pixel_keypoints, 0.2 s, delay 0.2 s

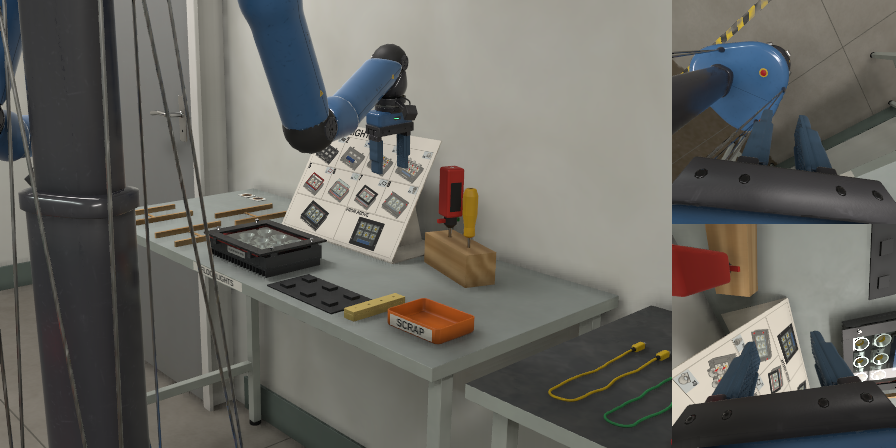R 118 -129 1783, 3 94 33, -81 22 -54, 62. L -514 36 1655, 0 97 25, 10 -25 96, 28. Base. Camera 557, 0 -97 -26

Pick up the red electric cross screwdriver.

R598309485616387479582395490 L243439500 B500500500
